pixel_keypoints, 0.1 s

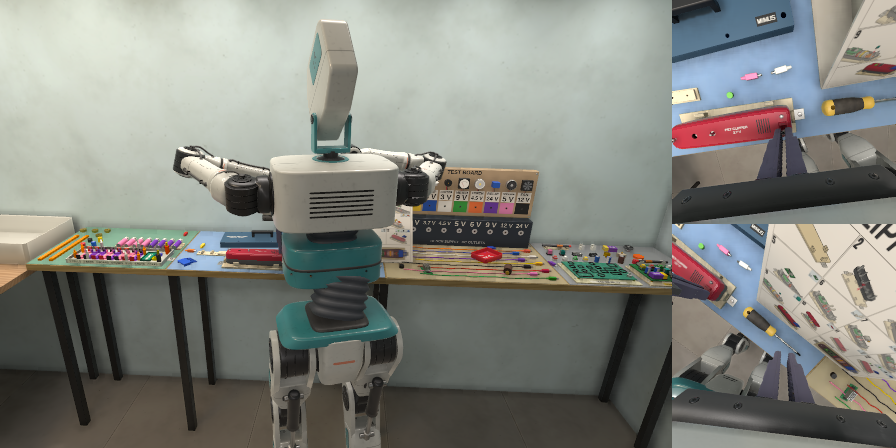R 45 4 1523, -2 93 36, 87 -16 47, 12. L -193 94 1538, 0 94 34, 100 1 -3, 7. Base. Camera 712, 2 -93 -35

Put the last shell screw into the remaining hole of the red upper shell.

R513453500 L445491500449538501444538500 B500500500
